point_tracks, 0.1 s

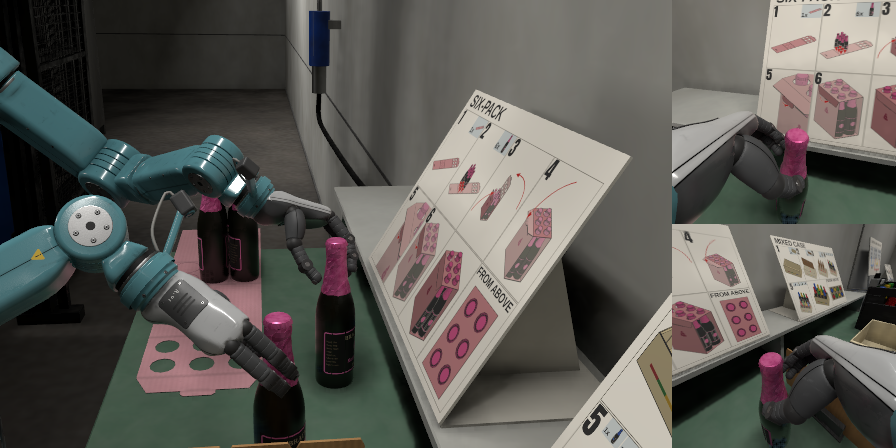R -71 145 696, 53 60 61, 57 28 -77, 49, tips 15 16 124, 21 79 125, 4 80 126. L -7 65 929, 39 88 -25, -79 18 -58, 44, tips 16 -19 124, 21 -78 125, 4 -79 125. Base. Camera 540, 2 -94 -33
0: (193.9, 300.5, 0.623)
1: (252.9, 346.1, 0.722)
2: (284.7, 374.8, 0.669)
3: (0.015, 0.016, 0.124)
4: (0.021, 0.079, 0.125)
5: (0.004, 0.080, 0.126)
10: (298.0, 194.9, 0.959)
11: (311.5, 274.1, 0.910)
12: (347.8, 263.9, 0.948)
13: (0.016, -0.019, 0.124)
14: (0.021, -0.078, 0.125)
15: (0.004, -0.079, 0.125)
base: (0.000, 0.000, 0.000)

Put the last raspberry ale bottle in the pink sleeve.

0: (202.0, 315.0, 0.632)
1: (260.4, 358.9, 0.730)
2: (290.1, 386.2, 0.680)
3: (0.015, 0.015, 0.124)
4: (0.021, 0.078, 0.125)
5: (0.004, 0.079, 0.126)
10: (300.7, 207.2, 0.960)
11: (314.6, 287.0, 0.910)
12: (350.5, 276.2, 0.948)
13: (0.016, -0.015, 0.124)
14: (0.021, -0.078, 0.126)
15: (0.004, -0.078, 0.125)
